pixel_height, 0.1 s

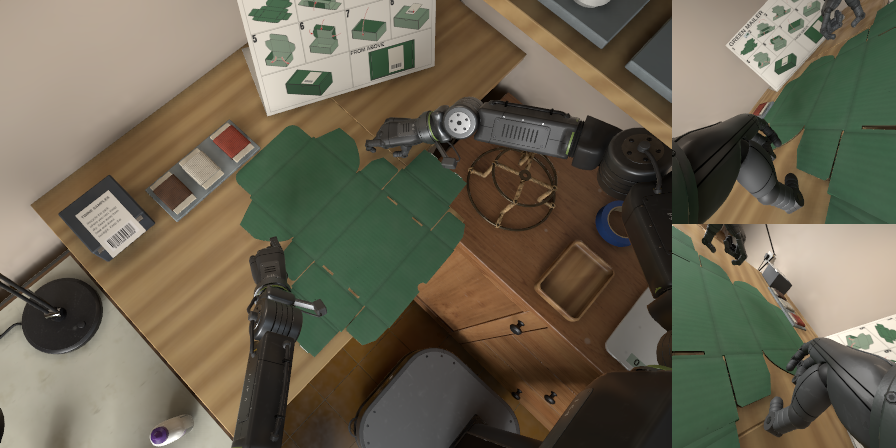R 159 920 458, -21 98 1, -98 -21 6, 25, tips 13 14 90, 13 65 91, 5 37 62, -9 34 56, -18 33 50. L -63 921 207, -4 98 20, 18 20 -96, 25, tips 13 -13 91, 13 -66 92, 5 -36 63, -8 -34 55, -18 -33 50. Base. Camera 943, 6 95 30, 100 -6 0

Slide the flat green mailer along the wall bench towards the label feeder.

R382154019500500500501t500499500i500500500m500500499r499500500l500500501 L276264020500500500501t500500500i500500500m500500500r500500500l500500500 B500500500
